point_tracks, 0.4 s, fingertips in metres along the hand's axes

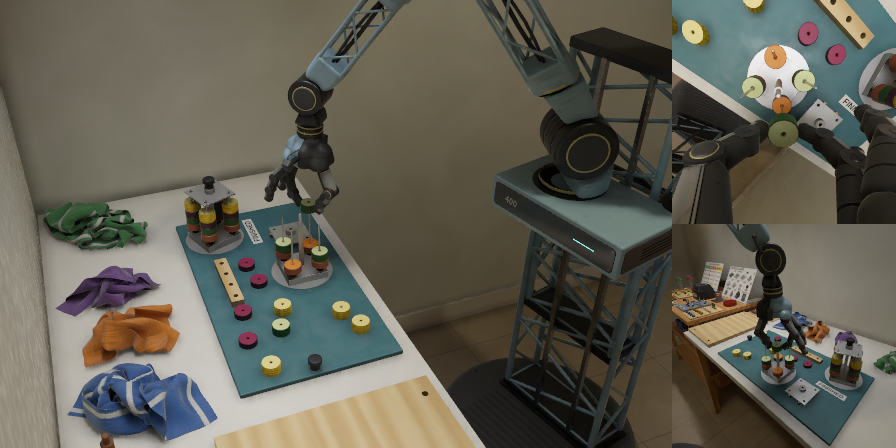R -65 -54 1759, -4 84 54, -83 -33 44, 33, tips 0 -30 176, 30 94 176, 0 26 178, -30 100 175. Camera 1104, 0 -84 -55
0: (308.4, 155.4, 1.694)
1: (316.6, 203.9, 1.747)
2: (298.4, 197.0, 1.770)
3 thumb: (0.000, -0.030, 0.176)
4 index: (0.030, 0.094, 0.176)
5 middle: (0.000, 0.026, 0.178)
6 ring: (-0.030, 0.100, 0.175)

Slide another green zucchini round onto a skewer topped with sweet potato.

0: (309.2, 179.2, 1.729)
1: (314.4, 225.1, 1.785)
2: (301.6, 219.9, 1.802)
3 thumb: (0.000, -0.024, 0.174)
5 middle: (0.000, 0.018, 0.176)
6 ring: (-0.030, 0.099, 0.175)
